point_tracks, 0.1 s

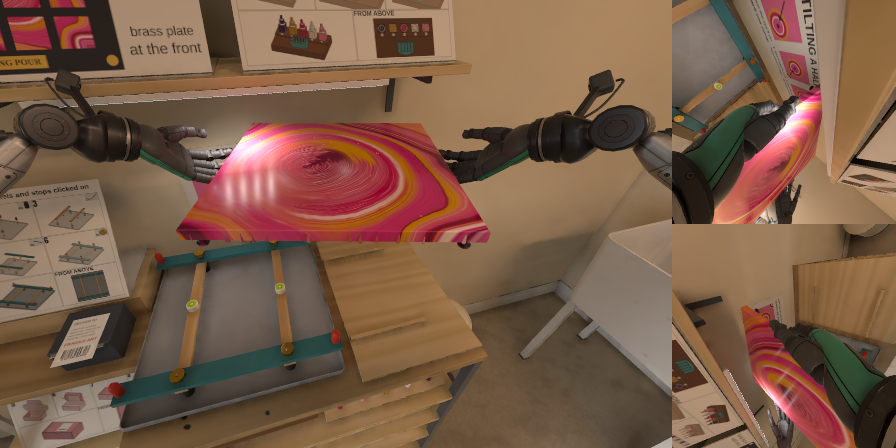R 189 -159 488, -85 -42 31, 11 44 89, 15, tips 69 88 87, 30 115 117, 6 121 124, -19 114 119, -43 97 103. L -193 -159 488, 86 -41 31, 11 -44 -89, 16, tips 69 -87 87, 30 -114 118, 6 -122 125, -19 -115 119, -42 -98 103. Base. Head 0 38. Camera 665, 0 -79 -62
0: (516.0, 155.6, 0.450)
1: (445.8, 124.2, 0.472)
2: (441.1, 138.9, 0.503)
3: (0.069, 0.088, 0.087)
4: (0.030, 0.115, 0.117)
5: (0.006, 0.121, 0.124)
6: (-0.019, 0.114, 0.119)
7: (-0.043, 0.097, 0.103)
10: (151.2, 155.1, 0.451)
11: (221.6, 124.0, 0.472)
12: (226.6, 139.1, 0.504)
13: (0.069, -0.087, 0.087)
14: (0.030, -0.114, 0.118)
15: (0.006, -0.122, 0.125)
16: (-0.019, -0.115, 0.119)
17: (-0.042, -0.098, 0.103)
base: (0.000, 0.000, 0.000)
head: (-0.001, 0.663)

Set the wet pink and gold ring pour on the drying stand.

0: (516.3, 155.2, 0.449)
1: (445.8, 123.9, 0.471)
2: (441.2, 138.4, 0.502)
4: (0.029, 0.114, 0.118)
5: (0.006, 0.119, 0.125)
7: (-0.043, 0.097, 0.104)
10: (150.5, 154.8, 0.450)
11: (221.2, 124.1, 0.472)
12: (226.0, 138.5, 0.502)
15: (0.007, -0.118, 0.126)
17: (-0.042, -0.097, 0.103)
base: (-0.002, 0.008, 0.018)
